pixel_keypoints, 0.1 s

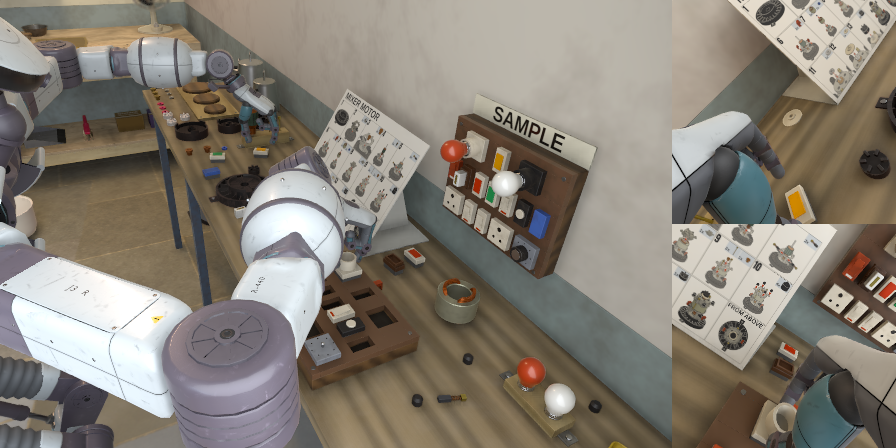R 24 70 1014, -4 84 55, 89 -21 40, 16, tips 22 32 153, 23 83 155, 9 55 79. L -240 -274 1559, -4 84 55, -100 -7 4, 34, tips 21 -20 153, 21 -96 155, 9 -54 93. Camera 686, 4 -84 -54

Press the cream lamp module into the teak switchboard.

R514484506506558509515554503t503530490i505471490m500500500 L423318500418371500432372500t500500500m500500499
